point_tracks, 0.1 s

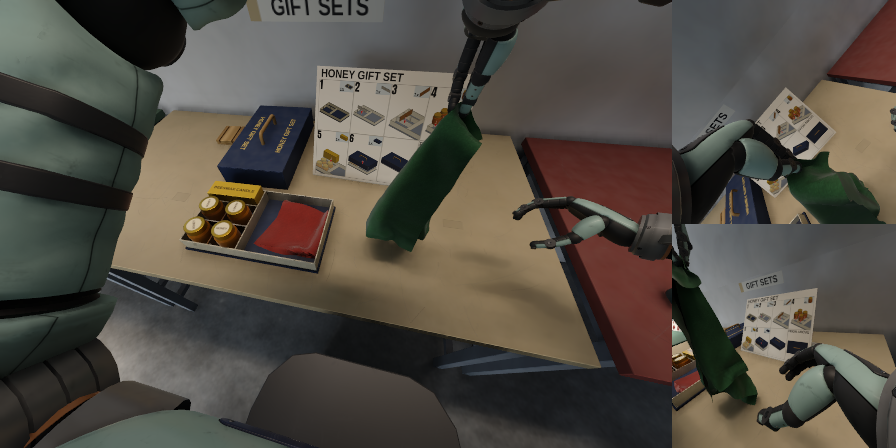R 336 7 390, -80 33 50, 2 -82 58, 51, tips 13 8 105, 17 71 105, 3 71 105. L 160 -152 284, 4 58 82, -28 79 -54, 0, tips 18 -34 105, 18 -42 106, 3 -37 105. Base. Camera 513, -4 -58 -81
0: (628.5, 200.6, 0.330)
1: (538.3, 244.6, 0.370)
2: (519.0, 211.0, 0.410)
3: (0.013, 0.008, 0.105)
4: (0.017, 0.071, 0.105)
5: (0.003, 0.071, 0.105)
10: (520.4, -43.2, 0.187)
11: (460.9, 106.9, 0.279)
12: (460.5, 99.1, 0.290)
13: (0.018, -0.034, 0.105)
14: (0.018, -0.042, 0.106)
15: (0.003, -0.037, 0.105)
base: (0.000, 0.000, 0.000)

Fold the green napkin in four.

4: (0.018, 0.072, 0.106)
10: (520.4, -43.3, 0.186)
11: (460.9, 106.9, 0.279)
12: (460.6, 99.0, 0.290)
13: (0.016, -0.060, 0.094)
14: (0.016, -0.027, 0.099)
15: (0.004, -0.030, 0.101)
